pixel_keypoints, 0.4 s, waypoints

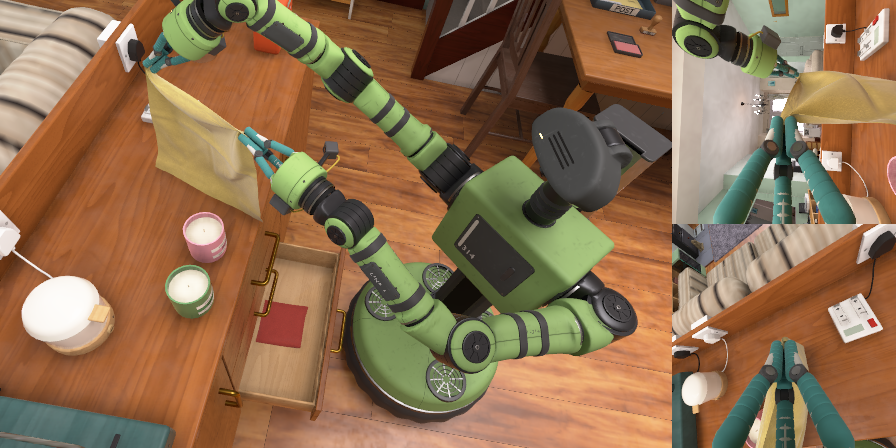R -344 -302 772, -81 27 52, 6 -84 54, 3. L -149 -148 701, -75 -64 17, 9 15 98, 4. Camera 1383, 13 -54 -83

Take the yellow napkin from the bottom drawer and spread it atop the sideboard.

R341219466289262445291254443 L441446437385382421379378426
